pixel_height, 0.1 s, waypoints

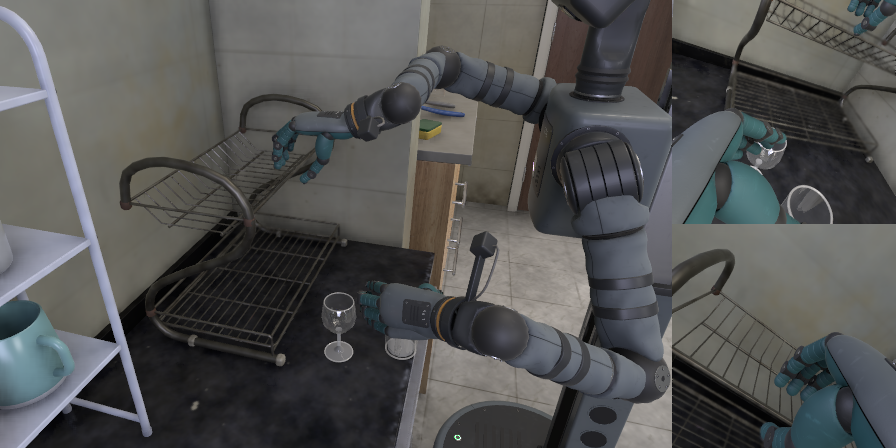R -76 309 773, -44 89 14, -85 -46 25, 36, tips 15 21 124, 21 72 126, 4 72 125, -12 73 122, -27 75 109. L 106 453 606, 10 49 87, 99 1 -12, 94, tips 15 8 124, 21 -99 126, 4 -102 125, -13 -103 122, -27 -99 104. Camera 631, 0 48 88, 100 0 0

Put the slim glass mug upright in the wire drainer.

R288168321500500501499t500500500i500500500m500500500r500500500l500500500 L407295166509500498501t500500501i500496499m500500500r500500500l500500500
